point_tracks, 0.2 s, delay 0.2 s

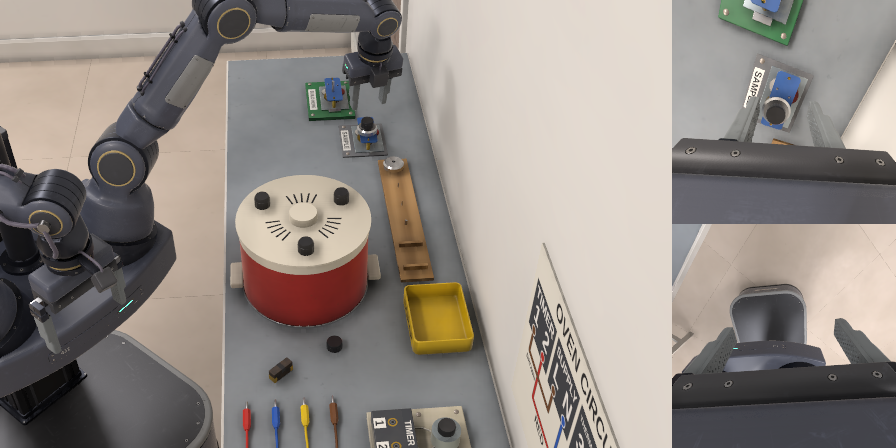R -362 138 1301, 0 74 68, -63 53 -57, 110. L 67 -257 1856, -6 61 79, 94 -23 25, 53. Base. Camera 1164, 0 -74 -68
0: (69.3, 259.3, 1.220)
1: (120.0, 292.3, 1.338)
2: (49.5, 345.0, 1.264)
10: (373.1, 55.1, 1.760)
11: (383.7, 95.4, 1.865)
12: (350.9, 102.3, 1.846)
base: (0.000, 0.000, 0.000)

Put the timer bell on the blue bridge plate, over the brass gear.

0: (69.2, 259.3, 1.220)
1: (120.0, 292.3, 1.338)
2: (49.5, 345.0, 1.264)
10: (385.1, 71.3, 1.719)
11: (401.6, 122.6, 1.799)
12: (366.8, 115.9, 1.815)
